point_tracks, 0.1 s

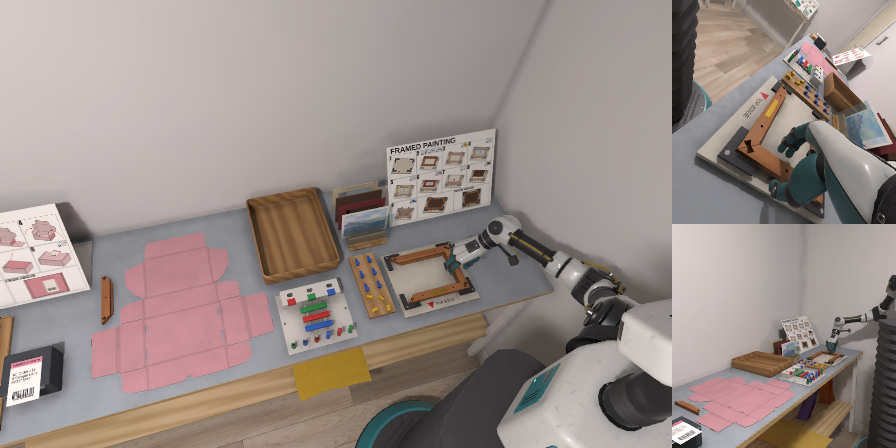R 417 150 1457, -8 55 83, -96 19 -22, 41, tips 14 19 124, 23 74 125, 6 75 125, -10 40 65, -22 39 59. Base. Camera 1292, 6 -57 -82
0: (469.5, 249.6, 1.357)
1: (465.6, 265.3, 1.463)
2: (449.6, 269.1, 1.450)
3: (0.014, 0.019, 0.124)
4: (0.023, 0.074, 0.125)
5: (0.006, 0.075, 0.125)
6: (-0.010, 0.040, 0.065)
7: (-0.022, 0.039, 0.059)
base: (0.000, 0.000, 0.000)

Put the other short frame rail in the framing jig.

0: (475.5, 241.5, 1.334)
1: (471.8, 258.1, 1.440)
2: (455.3, 261.9, 1.428)
6: (-0.010, 0.040, 0.066)
7: (-0.021, 0.039, 0.060)
